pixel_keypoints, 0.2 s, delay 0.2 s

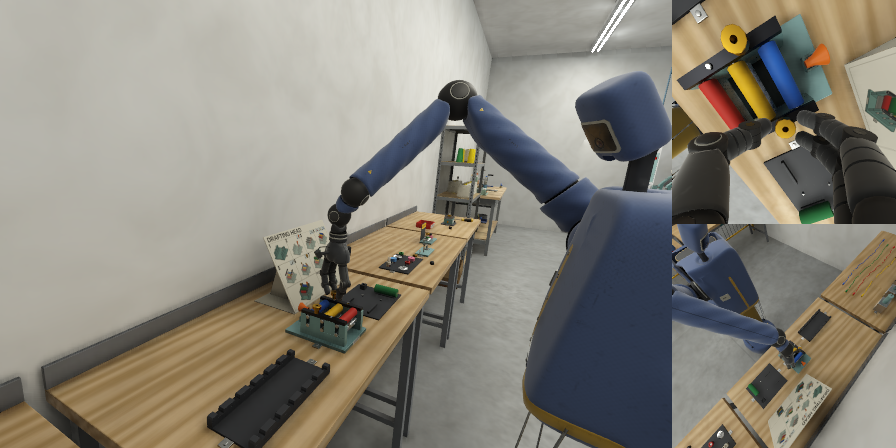R -3 228 1161, -5 98 21, -50 -21 84, 32, tips 0 -28 177, 15 26 178, -15 27 178. Base. Camera 1455, 5 -98 -21

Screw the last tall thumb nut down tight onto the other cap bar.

R500548499500601507497596491t500513500i500489500m500489500 B500500500
